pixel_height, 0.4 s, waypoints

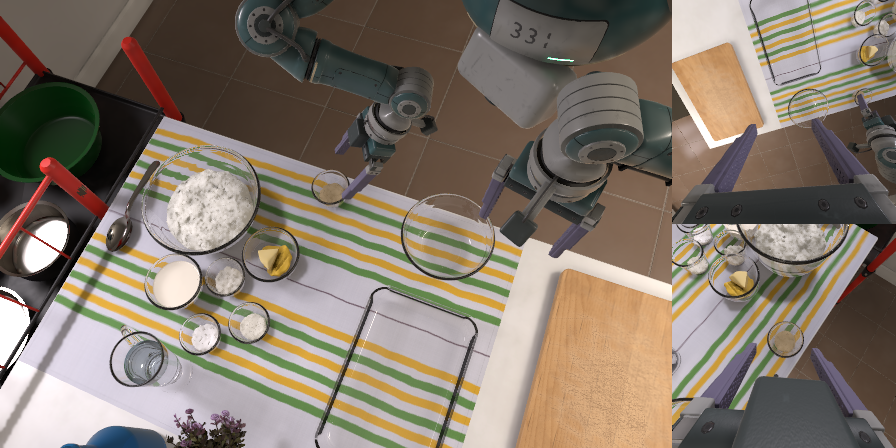R -52 866 460, -48 88 -7, -14 0 99, 80. L 171 616 242, -3 100 -1, -83 -2 56, 80. Camera 970, -7 92 38, 100 8 0

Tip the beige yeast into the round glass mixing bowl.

R342172093500501500500 L521227354
